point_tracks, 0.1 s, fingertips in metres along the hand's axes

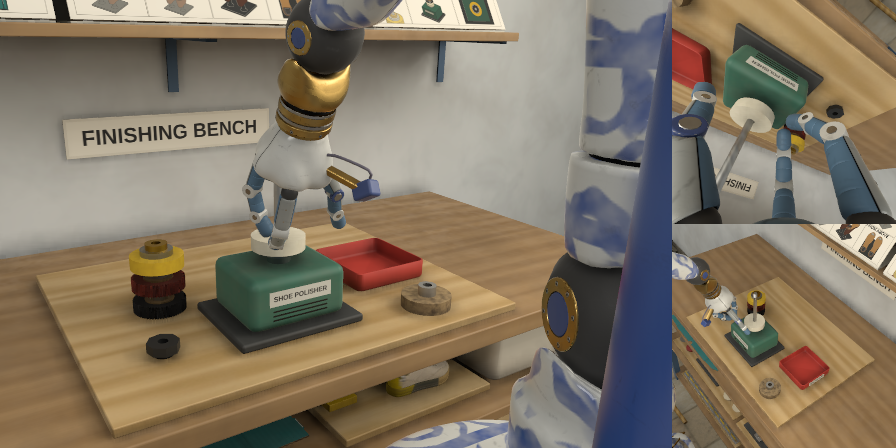R -70 9 742, -24 75 61, -84 15 -52, 58, tips 0 -88 145, 11 5 146, -11 6 147. Base. Camera 393, 2 -95 -30
0: (296.2, 147.4, 0.668)
1: (304.5, 225.6, 0.762)
2: (245.9, 236.2, 0.722)
3 thumb: (0.000, -0.088, 0.145)
4 index: (0.011, 0.005, 0.146)
5 middle: (-0.011, 0.006, 0.147)
base: (0.000, 0.000, 0.000)

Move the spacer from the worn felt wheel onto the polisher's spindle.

0: (300.3, 140.6, 0.667)
1: (315.0, 219.3, 0.765)
2: (241.6, 231.6, 0.715)
3 thumb: (0.000, -0.070, 0.146)
4 index: (0.030, 0.017, 0.146)
5 middle: (-0.030, 0.018, 0.147)
